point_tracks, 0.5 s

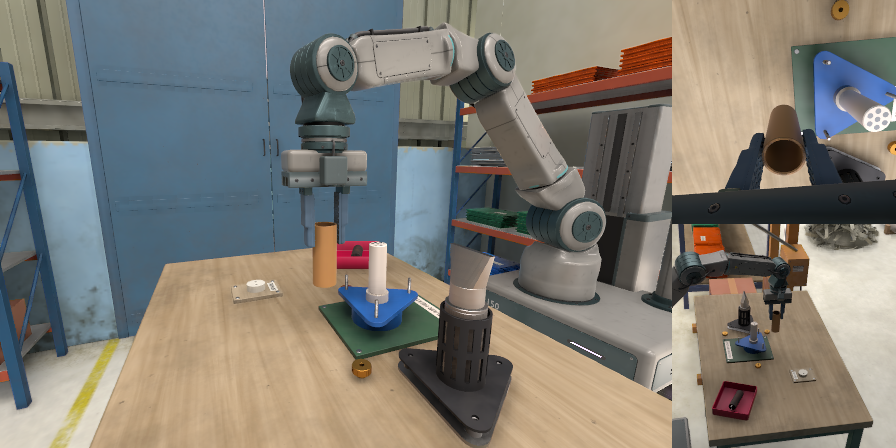R -16 18 454, 0 98 20, 93 -7 37, 35. Camera 270, 0 -98 -20
0: (323.3, 150.2, 0.430)
1: (305.5, 236.9, 0.444)
2: (341.2, 233.6, 0.464)

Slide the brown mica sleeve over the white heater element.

0: (375.7, 105.8, 0.454)
1: (358.7, 189.3, 0.469)
2: (388.1, 188.1, 0.488)
